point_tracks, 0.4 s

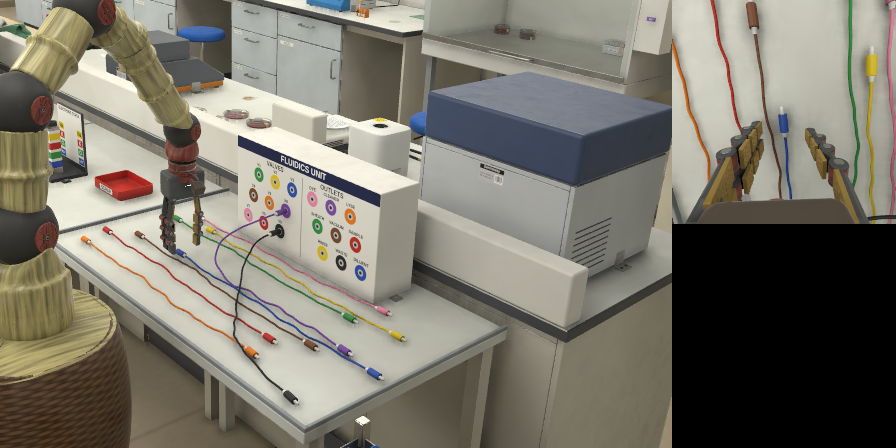R -362 38 2004, -7 90 43, 79 -21 58, 58. Base. Camera 889, 4 -92 -39
0: (181.7, 192.6, 1.953)
1: (167.3, 242.7, 1.981)
2: (196.7, 235.3, 2.027)
base: (0.000, 0.000, 0.000)

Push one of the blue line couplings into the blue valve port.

0: (181.9, 193.7, 1.953)
1: (167.4, 243.7, 1.982)
2: (196.8, 236.3, 2.027)
